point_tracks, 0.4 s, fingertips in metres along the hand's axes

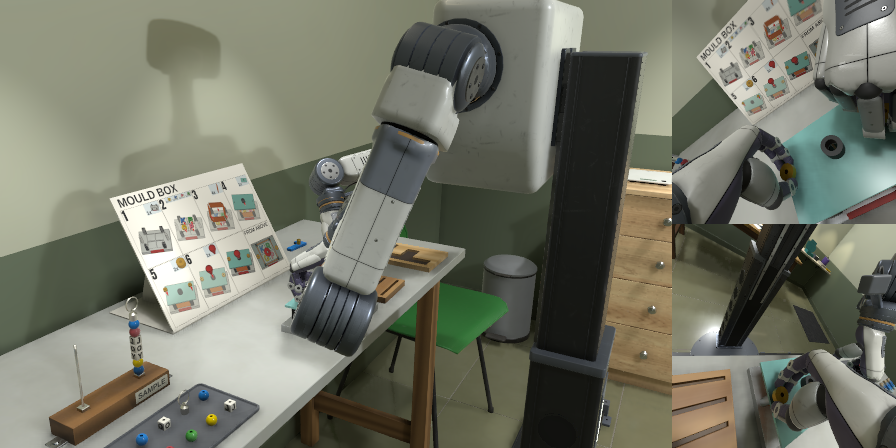R 24 108 1313, -1 96 29, 33 28 -90, 17, tips 15 31 125, 24 63 125, 7 64 125, -11 43 56, -22 42 51. L -44 151 1177, -1 96 29, 92 12 -38, 16, tips 16 -30 124, 24 -61 125, 6 -61 125, -10 -43 56, -22 -42 51. Base. Camera 574, 1 -95 -30
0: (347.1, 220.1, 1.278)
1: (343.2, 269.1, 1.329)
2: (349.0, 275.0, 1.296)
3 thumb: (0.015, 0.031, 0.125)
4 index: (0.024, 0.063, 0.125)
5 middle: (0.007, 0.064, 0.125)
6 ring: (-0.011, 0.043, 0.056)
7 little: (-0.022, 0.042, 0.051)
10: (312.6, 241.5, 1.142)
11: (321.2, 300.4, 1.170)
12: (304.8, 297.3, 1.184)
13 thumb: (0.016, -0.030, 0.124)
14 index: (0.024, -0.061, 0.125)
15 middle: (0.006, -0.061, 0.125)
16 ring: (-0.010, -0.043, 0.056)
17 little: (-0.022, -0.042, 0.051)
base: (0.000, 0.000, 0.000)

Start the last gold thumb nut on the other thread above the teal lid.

0: (347.2, 220.5, 1.276)
1: (349.1, 270.9, 1.320)
2: (343.8, 273.9, 1.303)
3 thumb: (0.017, 0.046, 0.121)
4 index: (0.022, 0.057, 0.123)
5 middle: (0.006, 0.058, 0.123)
6 ring: (-0.011, 0.044, 0.055)
7 little: (-0.021, 0.041, 0.051)
10: (313.5, 241.8, 1.141)
11: (314.8, 301.2, 1.166)
12: (312.7, 296.9, 1.186)
13 thumb: (0.018, -0.045, 0.120)
14 index: (0.023, -0.054, 0.123)
15 middle: (0.006, -0.055, 0.123)
16 ring: (-0.011, -0.042, 0.056)
